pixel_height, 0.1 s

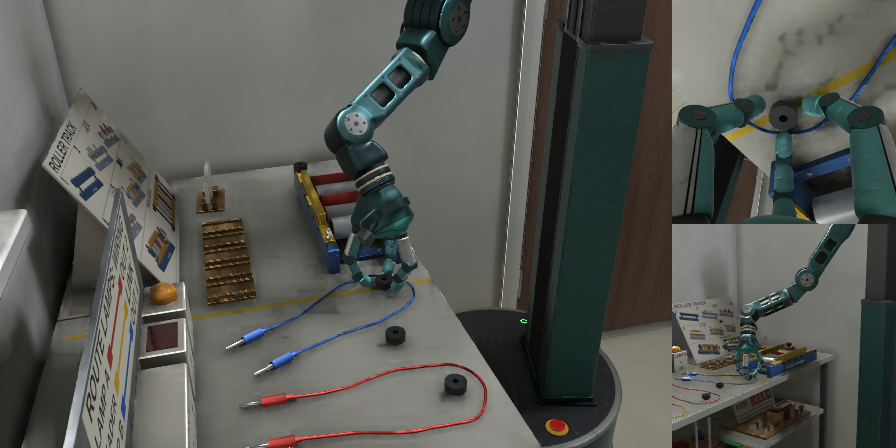R 50 578 917, 0 100 0, -66 0 75, 41, tips 0 -29 153, 25 14 153, -25 14 153. Base. Camera 603, -2 46 89, 100 5 0

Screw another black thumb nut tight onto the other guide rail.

R383276021500500500499t500500500i500500500m500500500 B500500500
